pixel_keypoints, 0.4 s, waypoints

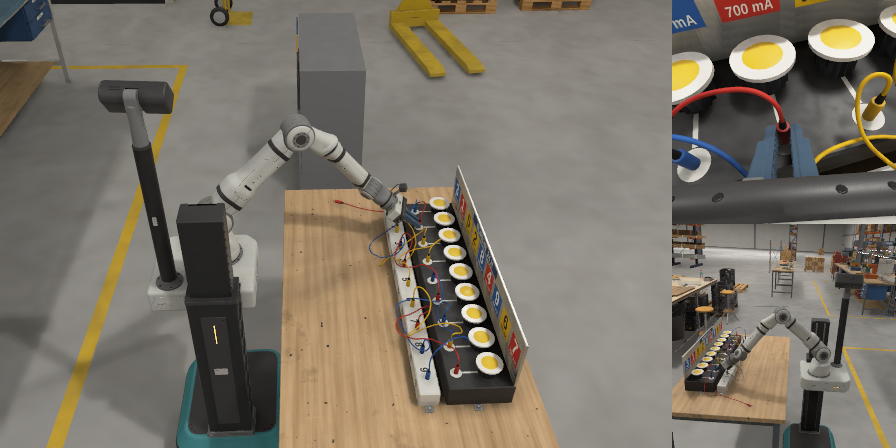R 297 -4 2262, 78 56 29, -15 61 -78, 12. Base. Camera 1480, 1 -79 -62

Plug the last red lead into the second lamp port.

R554468500580490503578503496 B500500500
